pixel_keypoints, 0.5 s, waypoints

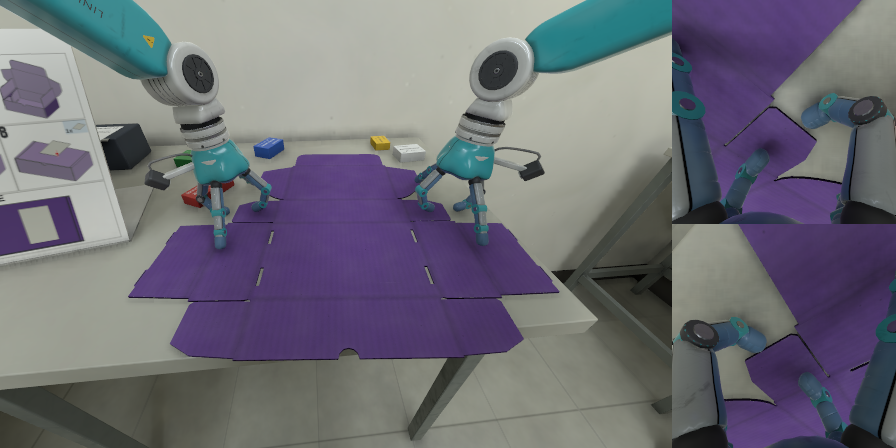R 188 -24 454, -13 80 58, -96 3 -27, 41, tips 0 -28 111, 96 0 108, 0 27 111, -96 0 108. L -167 -21 457, 14 78 61, -99 10 10, 42, tips 0 27 111, 93 0 111, 0 -28 111, -93 0 111. Base. Head -6 38. Camera 271, 0 -79 -62

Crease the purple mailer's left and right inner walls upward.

R633387513619484512587485509t500500500i500500500m500500500r500500500 L378392513389490512424484511t500500500i503500497m500500500r497500497
